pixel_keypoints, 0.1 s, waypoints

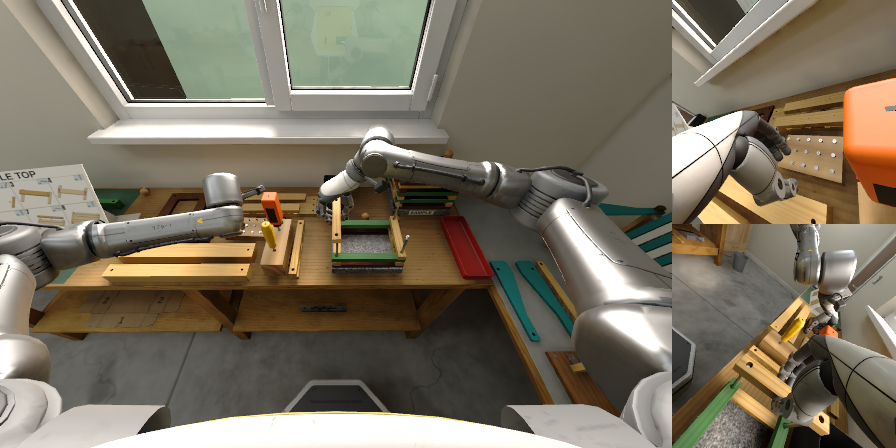R 0 -17 654, 6 65 75, -100 9 0, 18, tips 16 32 134, 25 67 135, 6 67 135, -11 66 131. L -317 -10 733, 0 66 75, 63 58 -51, 35, tips 14 -25 134, 25 -76 135, 7 -76 135, -11 -77 132. Base. Head 0 49. Camera 668, 0 -66 -75

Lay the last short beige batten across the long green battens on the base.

R496444510504491509495492509t500528489i498483494m500493497r500495498 L389452501405500504400488497t500500500i500501500r499499500 B500500500
